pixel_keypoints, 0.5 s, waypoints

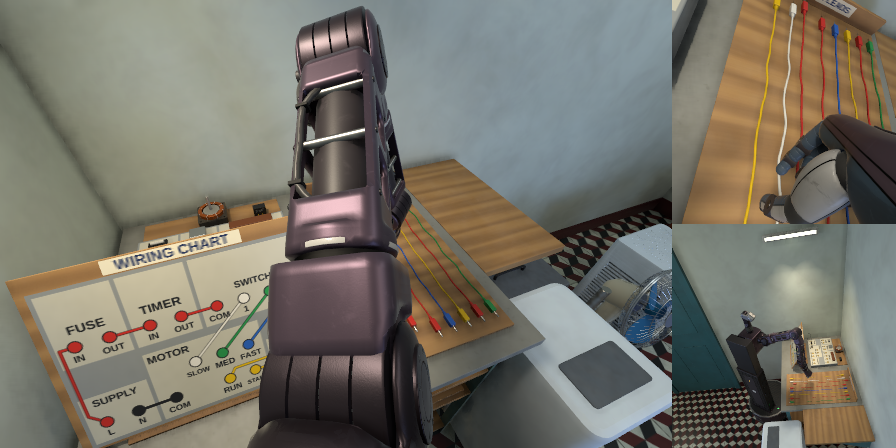R 71 97 689, -14 92 37, 15 -35 92, 12, tips 13 22 104, 13 56 106, 6 37 63, -8 34 55, -18 33 50. Base. Head -80 42. Camera 604, 0 -74 -67

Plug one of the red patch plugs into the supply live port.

R545492484545577458551571445t500500500i500500500m500500500r500500499l501500499 B500500500
